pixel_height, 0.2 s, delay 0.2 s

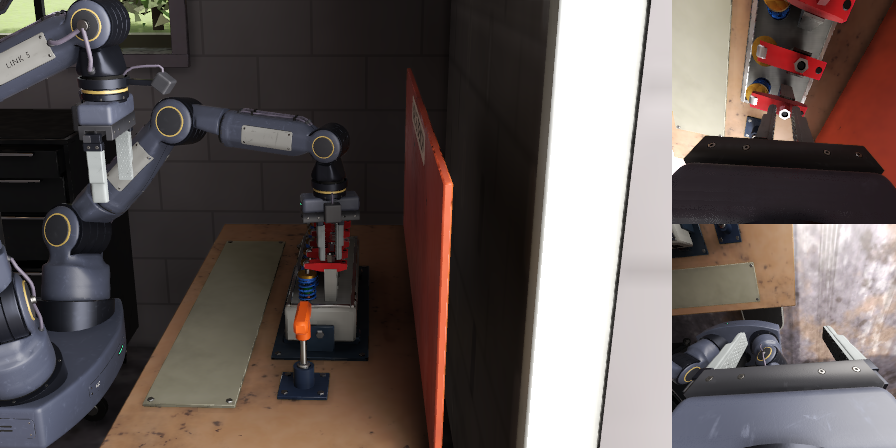R -322 301 1104, 0 100 0, -4 0 -100, 110. L -15 551 1475, 0 100 0, 99 0 16, 22. Base. Camera 738, 0 32 95, 100 1 0

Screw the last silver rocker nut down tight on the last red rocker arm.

R113181437500500500500 L329252187500499500478 B500500500
